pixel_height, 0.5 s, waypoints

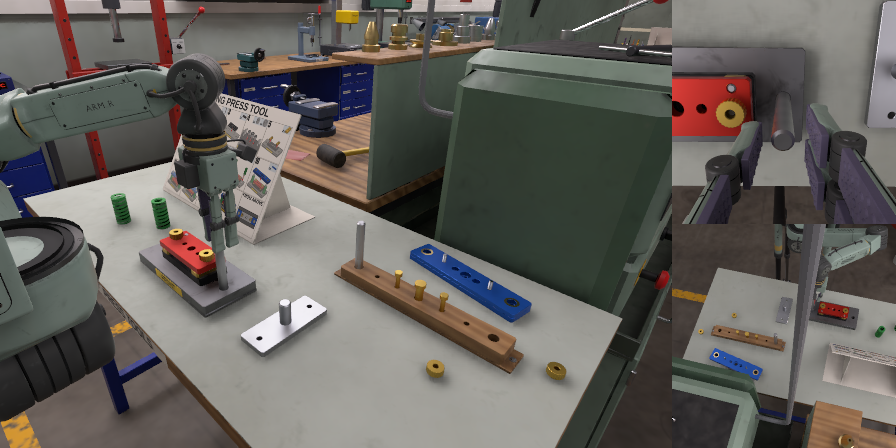R -191 350 611, 0 100 0, 73 0 -69, 30. Base. Camera 485, 1 47 88, 100 -2 0

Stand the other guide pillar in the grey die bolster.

R270206176500500500504
